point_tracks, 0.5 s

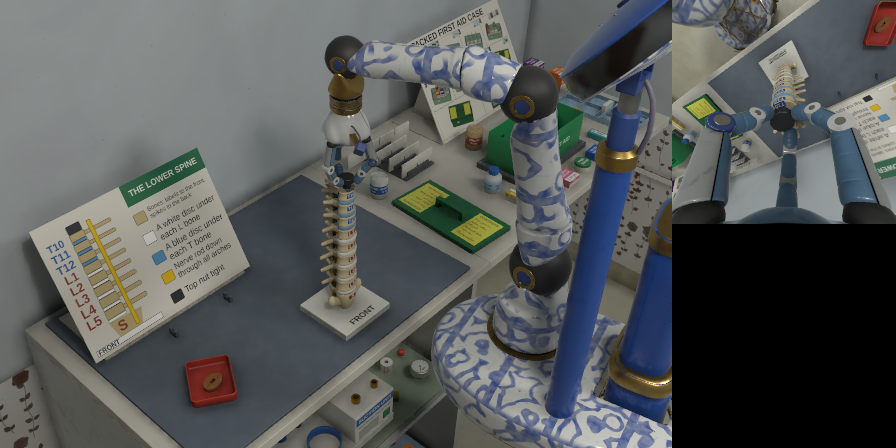R 19 -94 1657, 1 79 61, -97 -14 20, 25, tips 0 -22 146, 18 8 146, -13 17 146. Base. Camera 2102, -1 -79 -61
0: (344.9, 120.7, 1.584)
1: (356.4, 176.0, 1.652)
2: (333.6, 173.0, 1.661)
3: (0.000, -0.022, 0.146)
4: (0.018, 0.008, 0.146)
5: (-0.013, 0.017, 0.146)
base: (0.000, 0.000, 0.000)

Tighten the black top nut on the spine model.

0: (345.4, 120.3, 1.584)
1: (347.4, 178.3, 1.646)
2: (344.3, 170.0, 1.668)
3: (0.000, -0.016, 0.144)
4: (0.011, 0.010, 0.144)
5: (-0.012, 0.002, 0.143)
